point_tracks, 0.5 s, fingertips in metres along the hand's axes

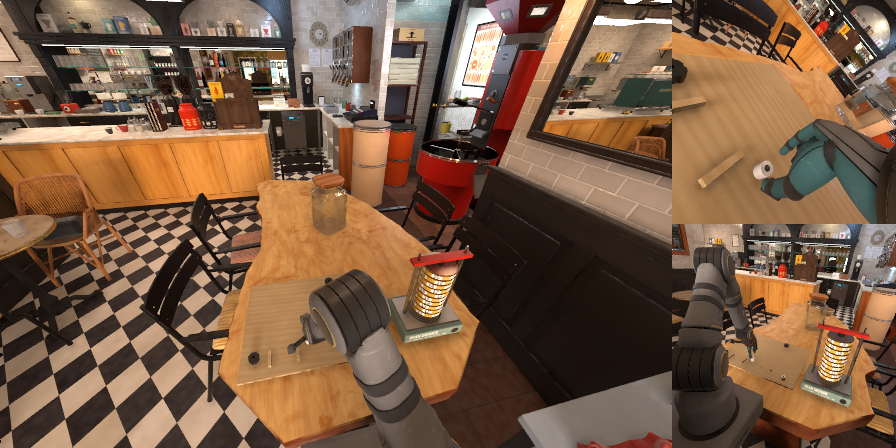R -94 368 769, 0 83 56, -37 -52 77, 23, tips 13 14 105, 13 65 106, 6 36 62. Base. Camera 788, 0 -83 -56
0: (304.2, 311.1, 0.701)
1: (308.8, 339.1, 0.752)
2: (305.3, 327.5, 0.785)
3 thumb: (0.013, 0.014, 0.105)
4 index: (0.013, 0.065, 0.106)
5 middle: (0.006, 0.036, 0.062)
base: (0.000, 0.000, 0.000)

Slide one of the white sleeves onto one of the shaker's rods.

0: (305.0, 316.3, 0.718)
1: (309.2, 342.5, 0.771)
2: (306.1, 332.5, 0.800)
3 thumb: (0.012, 0.017, 0.104)
4 index: (0.012, 0.060, 0.105)
5 middle: (0.005, 0.036, 0.062)
